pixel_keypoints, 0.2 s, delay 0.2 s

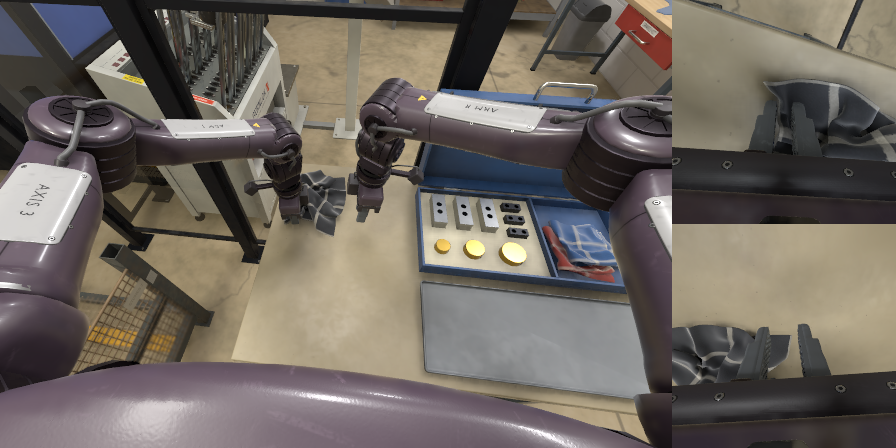R 61 -29 674, -10 55 83, -2 83 -56, 26. L -115 -20 781, 0 53 85, -8 -84 53, 14. Base. Head 7 56. Camera 648, 0 -56 -83

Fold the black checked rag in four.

R534430500 L453447506458482502458493508 B500500500
